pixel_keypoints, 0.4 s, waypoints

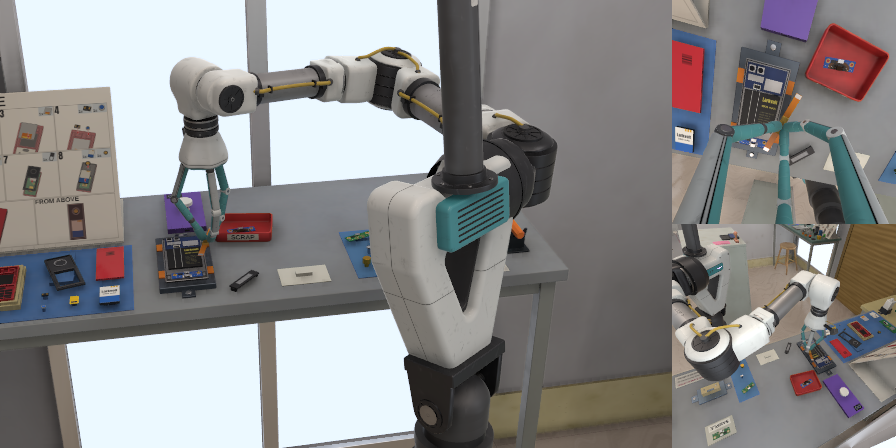R -232 20 1764, 0 89 46, 100 4 -7, 1, tips 0 -10 199, 5 3 199, -4 3 199. Base. Camera 901, 0 -89 -46

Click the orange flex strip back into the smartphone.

R342441496340531495352529498t500510497i487492494m513492494 B500500500
